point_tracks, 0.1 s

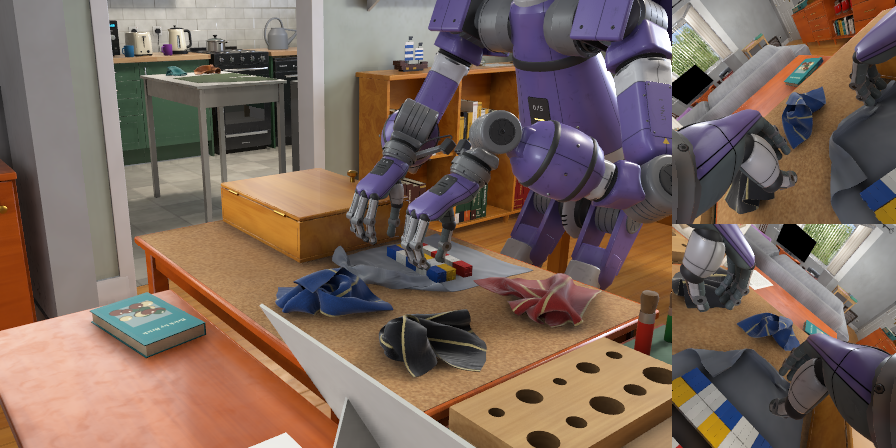R 84 17 1243, 0 96 29, -74 20 -64, 38, tips 15 20 125, 21 74 126, 4 74 125, -12 74 122. L 151 53 1088, 1 95 30, 91 -13 39, 26, tips 15 -26 124, 21 -67 126, 4 -68 126, -12 -68 121. Base. Camera 1239, -1 -95 -30
0: (381.2, 168.5, 1.208)
1: (390.9, 228.8, 1.262)
2: (368.9, 235.3, 1.224)
3: (0.015, 0.020, 0.125)
4: (0.021, 0.074, 0.126)
5: (0.004, 0.074, 0.125)
6: (-0.012, 0.074, 0.122)
10: (430.5, 183.5, 1.052)
11: (440.0, 253.3, 1.097)
12: (415.5, 257.6, 1.079)
13: (0.015, -0.026, 0.124)
14: (0.021, -0.067, 0.126)
15: (0.004, -0.068, 0.126)
16: (-0.012, -0.068, 0.121)
base: (0.000, 0.000, 0.000)

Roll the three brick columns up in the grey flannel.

0: (386.1, 169.2, 1.209)
1: (401.8, 227.5, 1.273)
2: (368.1, 237.7, 1.217)
3: (0.015, 0.002, 0.125)
4: (0.021, 0.091, 0.126)
5: (0.004, 0.091, 0.125)
6: (-0.012, 0.090, 0.122)
14: (0.021, -0.068, 0.126)
15: (0.004, -0.067, 0.126)
